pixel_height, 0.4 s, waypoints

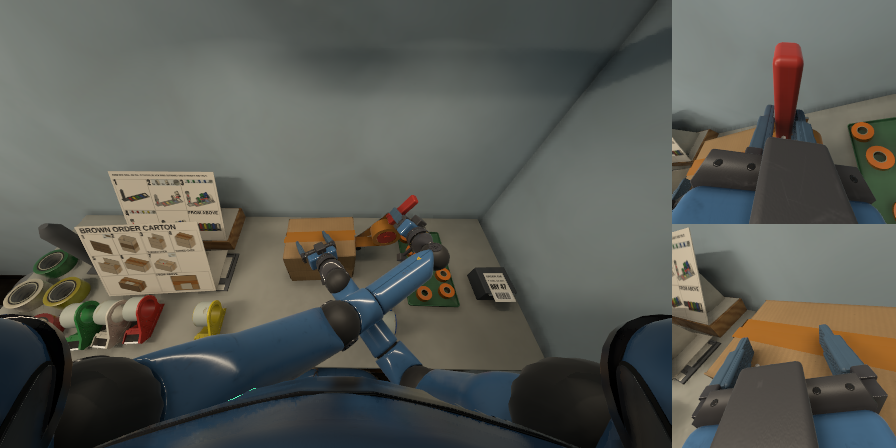R -91 694 464, -43 29 85, 89 0 45, 94. L 216 600 510, -22 30 93, 79 61 -1, 28. Base. Head 0 52. Camera 904, 0 79 62, 100 0 0

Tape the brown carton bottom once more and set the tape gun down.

R311241198496500498500 L396211314500499504472 B500500500
